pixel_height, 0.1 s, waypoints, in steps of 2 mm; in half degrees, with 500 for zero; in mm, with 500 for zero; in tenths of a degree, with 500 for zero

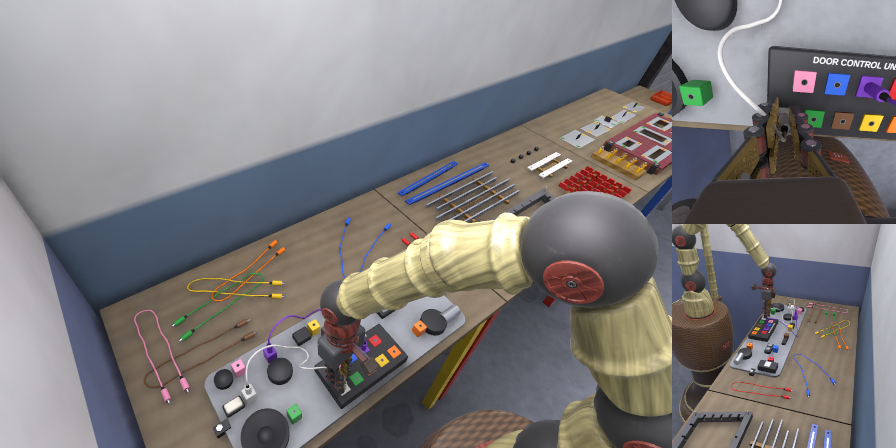R 62 863 376, 5 100 -7, 73 1 68, 12. Base. Camera 1755, 4 70 71, 100 -6 0

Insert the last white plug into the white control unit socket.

R339378445501500501510 B501500500
